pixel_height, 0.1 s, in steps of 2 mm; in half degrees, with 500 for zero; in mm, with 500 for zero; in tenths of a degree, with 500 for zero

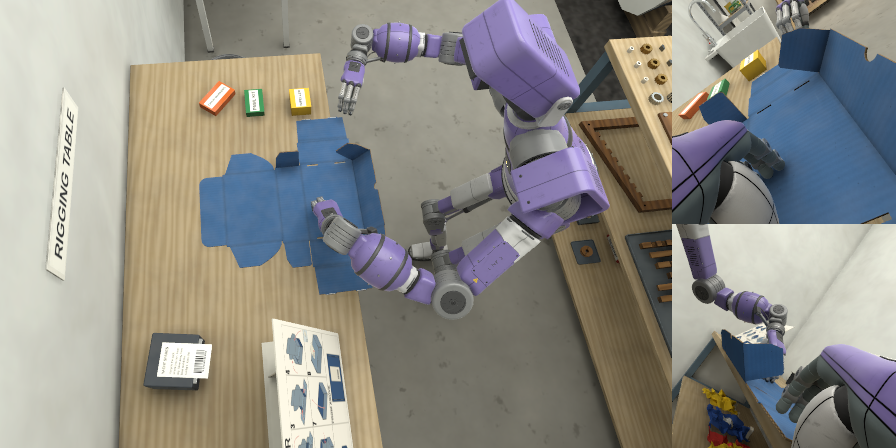R 121 1235 914, -15 74 -66, -17 -68 -72, 41, tips 15 19 124, 21 75 125, 4 75 125, -12 75 122. L 60 1232 524, -2 100 2, 29 3 -96, 94, tips 15 8 124, 21 -101 125, 4 -101 125, -12 -102 122. Base. Camera 2108, 6 92 39, 100 -6 0

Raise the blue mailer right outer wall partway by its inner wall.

R346115411495498501501t500500500i500500500m500499500r500500500 L329226431499501498485t498491502m501507502r500500500 B500500500
